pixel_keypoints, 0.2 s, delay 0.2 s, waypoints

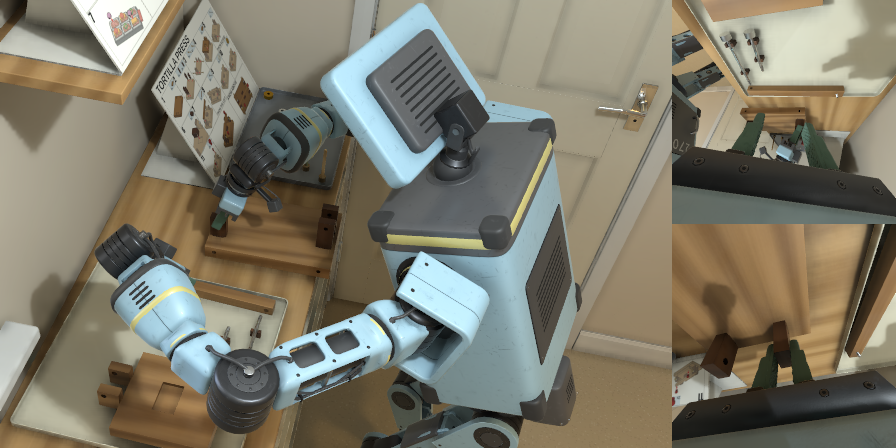R -256 -9 1815, -45 58 68, -16 69 -70, 17. L -296 95 1527, 21 24 95, -85 -43 30, 53. Base. Camera 1380, 10 -70 -71

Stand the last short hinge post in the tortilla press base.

R410439504390485500388494507 L312556500324562500356589500 B500500500
